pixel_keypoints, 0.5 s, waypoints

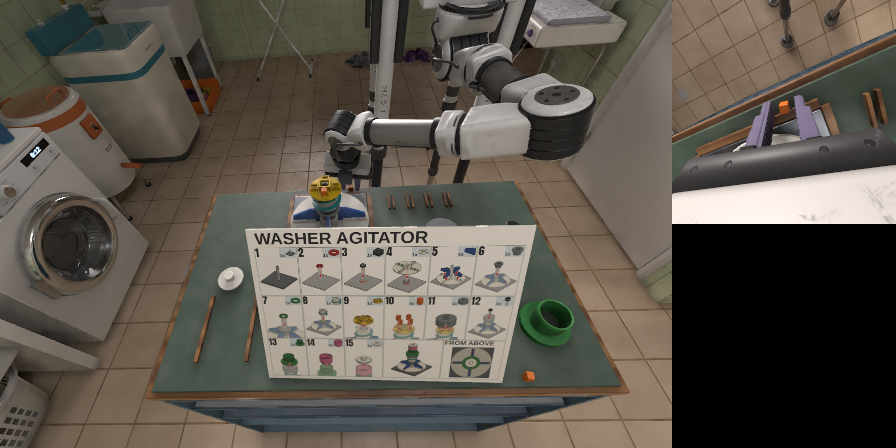R 41 -107 840, 12 40 91, 98 12 -18, 28. Base. Camera 627, -7 -62 -78

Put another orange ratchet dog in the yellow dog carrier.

R510401496510439494517440500 B500500500
